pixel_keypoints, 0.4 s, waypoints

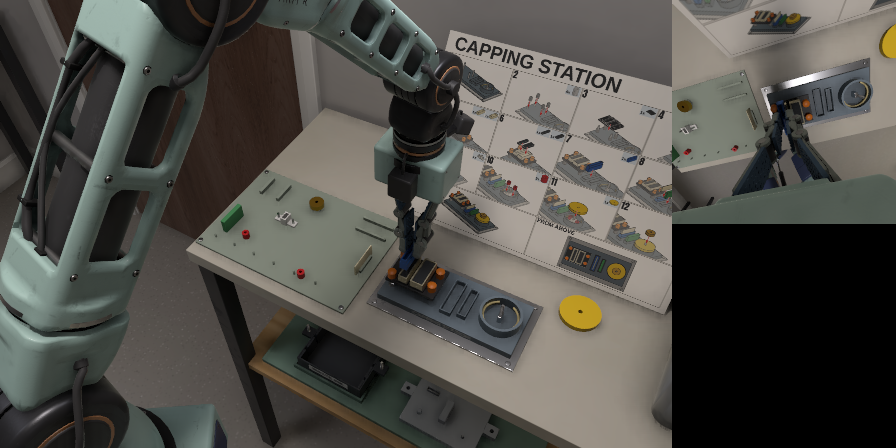R 110 24 891, 5 67 74, 84 36 -39, 8. Base. Camera 775, -6 -67 -74

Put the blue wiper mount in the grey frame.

R624476471610561472623569475 B500500500
